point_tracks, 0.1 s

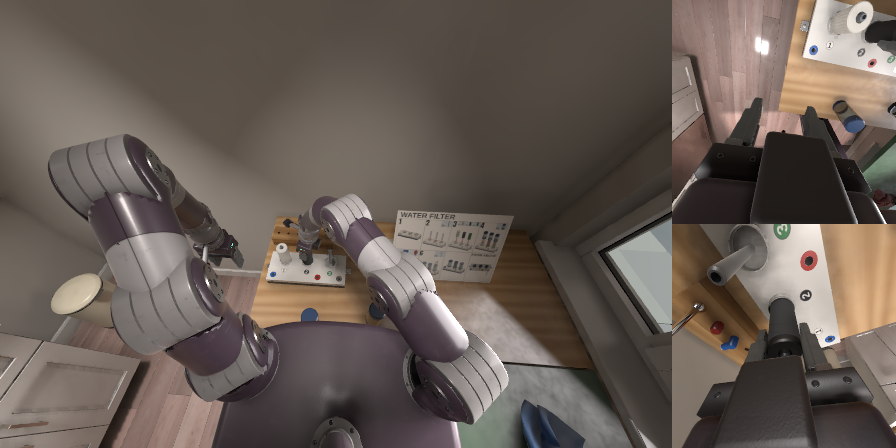R -118 109 925, -17 53 83, -33 77 -55, 44. L -331 116 728, -1 58 81, 100 6 -4, 60. Base. Camera 939, 0 -59 -81
0: (307.2, 236.2, 0.825)
1: (308.2, 244.2, 0.942)
2: (301.7, 257.7, 0.907)
10: (211.9, 240.3, 0.631)
11: (240.8, 261.4, 0.727)
12: (215.5, 259.7, 0.730)
base: (0.000, 0.000, 0.000)

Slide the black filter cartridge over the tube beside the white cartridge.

0: (307.4, 237.2, 0.830)
1: (307.9, 246.0, 0.945)
2: (302.5, 257.3, 0.915)
10: (211.9, 240.2, 0.631)
11: (240.8, 261.4, 0.727)
12: (215.5, 259.7, 0.730)
